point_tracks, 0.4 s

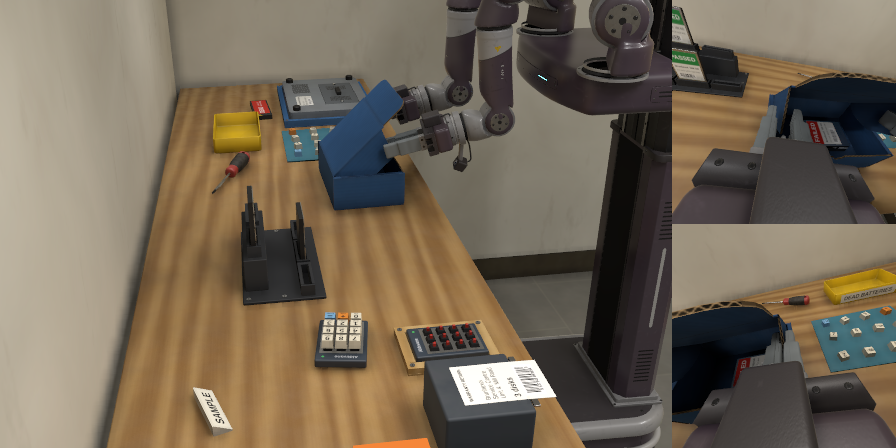R 63 -241 1760, -96 30 2, -11 -41 91, 7. L 111 -157 1576, -96 26 13, 0 -46 89, 22. Base. Camera 1496, -2 -90 -44
0: (412.4, 102.4, 1.758)
1: (363.2, 119.6, 1.748)
2: (361.6, 116.3, 1.772)
10: (445.9, 130.4, 1.560)
11: (388.3, 142.8, 1.594)
12: (389.6, 150.3, 1.557)
base: (0.000, 0.000, 0.000)

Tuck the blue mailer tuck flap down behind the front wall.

0: (412.2, 102.5, 1.756)
1: (363.1, 120.0, 1.747)
2: (361.4, 116.7, 1.770)
10: (460.9, 138.9, 1.475)
11: (408.0, 141.6, 1.552)
12: (400.3, 148.8, 1.518)
